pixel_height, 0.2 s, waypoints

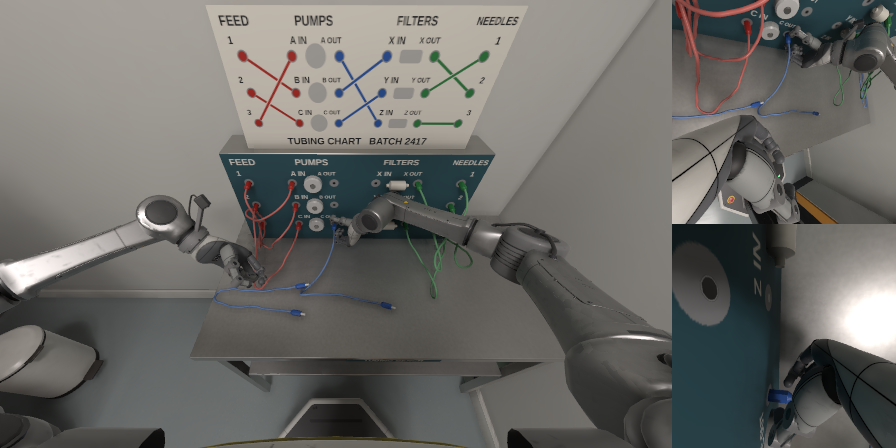R -9 595 557, -78 30 56, 26 95 -15, 18, tips 16 27 122, 17 75 124, 7 47 80, -11 43 74. L -174 444 243, 67 24 -71, -27 -81 -53, 17, tips 16 -27 122, 17 -74 123, 7 -47 80, -11 -44 72. Base. Head 0 46. Camera 685, 0 72 69, 100 0 0

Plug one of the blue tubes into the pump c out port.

R336230097498500500499t500500500i500500500m500500500r500500499 L278294208531503490500t500500500i500500500m500500500r500500499 B500500500
